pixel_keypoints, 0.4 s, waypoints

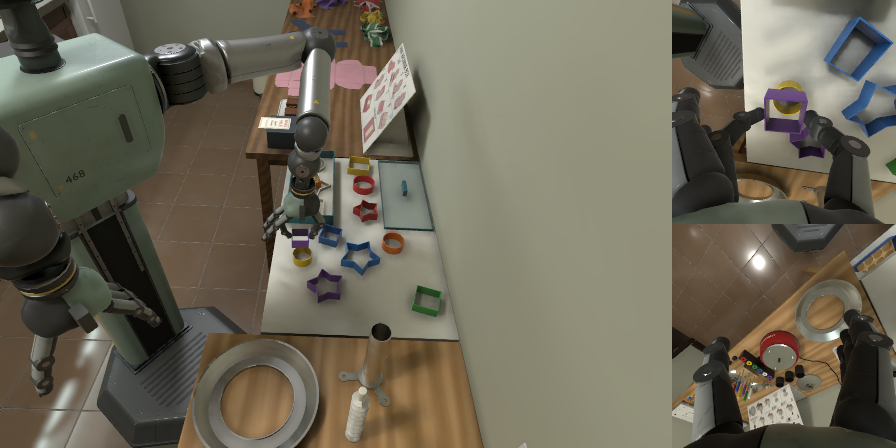R -336 170 574, -5 71 70, 62 -53 58, 126, tips 0 -75 145, 23 74 147, 0 74 147, -23 74 147. L -97 27 1104, -10 72 68, 99 3 12, 43, tips 0 32 145, 23 -93 136, 0 -29 146, -23 -93 136. Base. Camera 896, 5 -71 -70

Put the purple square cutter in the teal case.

R227603500210737500308627500 L474406609480456600464455603t500496500i500499500m500504499r500500499 B500500500
